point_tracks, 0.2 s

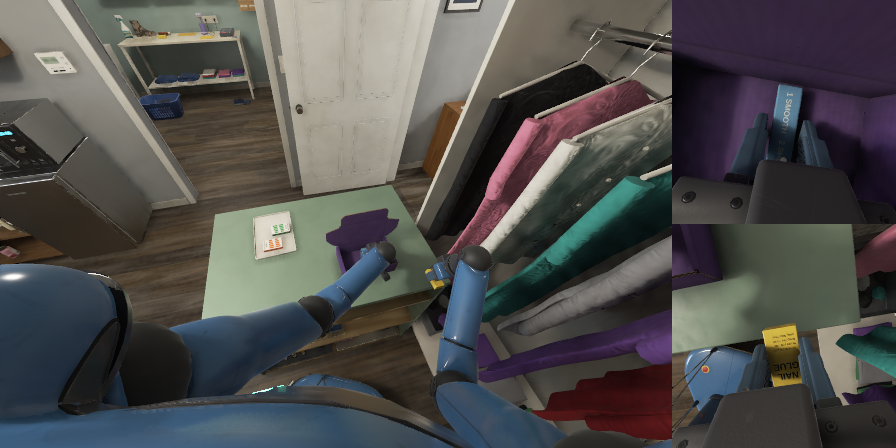R 352 183 797, -7 40 91, 97 -18 16, 30. L 133 138 953, -12 20 97, 97 -18 15, 33. Base. Camera 1738, 0 -64 -77
0: (452.4, 266.8, 0.688)
1: (427.5, 276.0, 0.793)
2: (440.2, 272.9, 0.801)
10: (374.3, 253.8, 0.836)
11: (372.0, 254.2, 0.957)
12: (360.3, 256.8, 0.949)
base: (0.000, 0.000, 0.000)

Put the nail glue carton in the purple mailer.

0: (452.4, 266.7, 0.688)
1: (428.6, 275.6, 0.794)
2: (439.2, 273.0, 0.801)
10: (374.8, 252.8, 0.827)
11: (372.4, 253.4, 0.948)
12: (360.5, 255.9, 0.940)
